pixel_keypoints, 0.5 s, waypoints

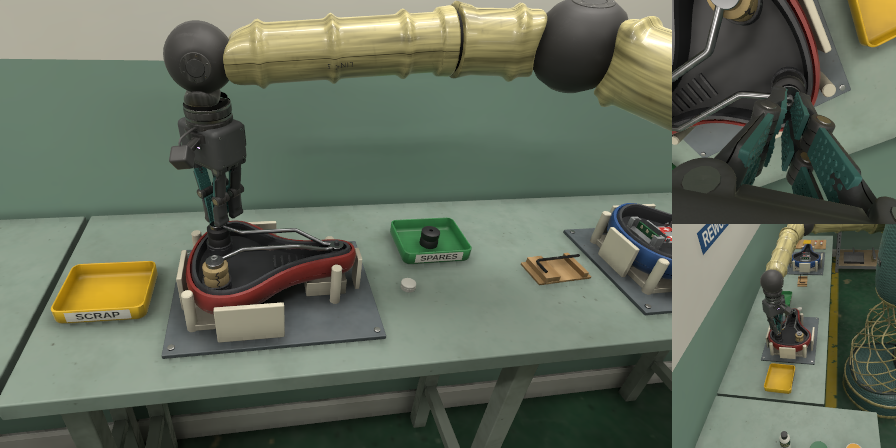R -176 -24 712, -2 81 59, -80 -36 47, 8. Camera 511, 5 -83 -56

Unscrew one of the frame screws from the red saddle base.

R372373501385475516372478488
